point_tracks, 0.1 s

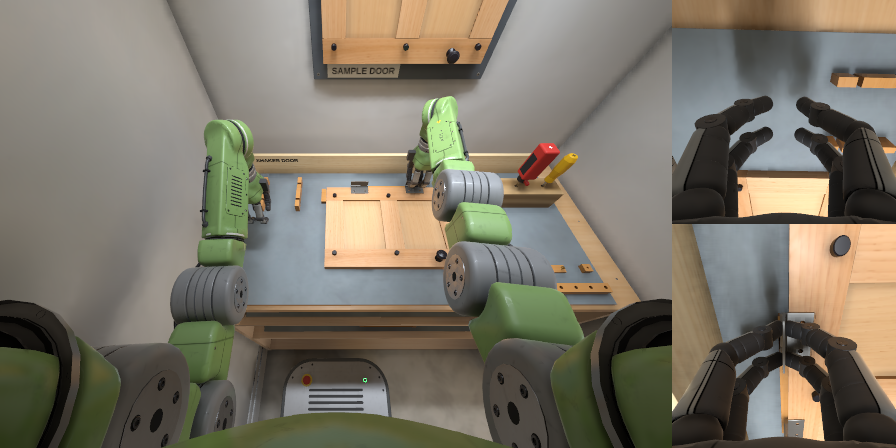R 272 -144 858, 0 56 83, 1 83 -56, 0, tips 19 -5 145, 18 6 146, -18 5 145, -18 -6 145. L -219 -32 722, 0 56 83, 0 -83 56, 22, tips 19 19 146, 18 -19 147, -18 -20 147, -18 20 146. Base. Head 0 56. Camera 684, 0 -56 -83
0: (424.2, 153.7, 0.758)
1: (413.4, 179.1, 0.863)
2: (414.5, 183.4, 0.852)
3: (0.019, -0.005, 0.145)
4: (0.018, 0.006, 0.146)
5: (-0.018, 0.005, 0.145)
6: (-0.018, -0.006, 0.145)
10: (247.1, 183.5, 0.622)
11: (260.6, 206.1, 0.733)
12: (258.0, 217.9, 0.710)
13: (0.019, 0.019, 0.146)
14: (0.018, -0.019, 0.147)
15: (-0.018, -0.020, 0.147)
16: (-0.018, 0.020, 0.146)
base: (0.000, 0.000, 0.000)
head: (-0.002, 0.978)

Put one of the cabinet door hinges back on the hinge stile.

0: (425.2, 153.8, 0.758)
1: (414.3, 179.2, 0.863)
2: (415.4, 183.5, 0.852)
3: (0.019, 0.024, 0.125)
4: (0.018, -0.035, 0.112)
5: (-0.018, -0.035, 0.114)
6: (-0.018, 0.033, 0.116)
10: (247.1, 183.5, 0.622)
11: (260.5, 206.1, 0.733)
12: (258.0, 218.0, 0.710)
13: (0.019, 0.019, 0.147)
